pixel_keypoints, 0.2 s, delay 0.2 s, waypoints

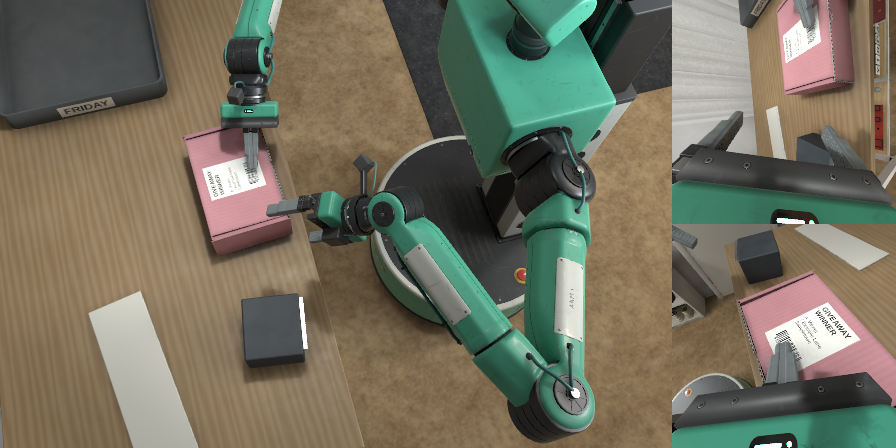R -170 -126 1366, 1 96 29, -100 2 -2, 0. L -72 0 1190, -80 11 58, 57 39 72, 110. Base. Camera 1310, 0 -38 -92

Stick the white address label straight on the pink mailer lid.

R411313493421401494408403494 L514488500480519500435476500 B500500500
